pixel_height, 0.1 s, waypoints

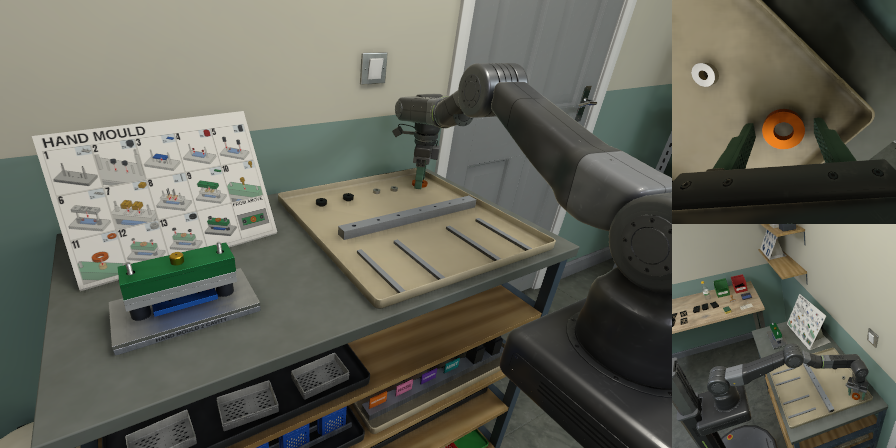R 275 481 1175, 0 100 0, 30 0 95, 68. Base. Camera 499, 1 48 88, 100 -3 0

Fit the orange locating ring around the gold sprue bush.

R419179019500499499500 B500500499
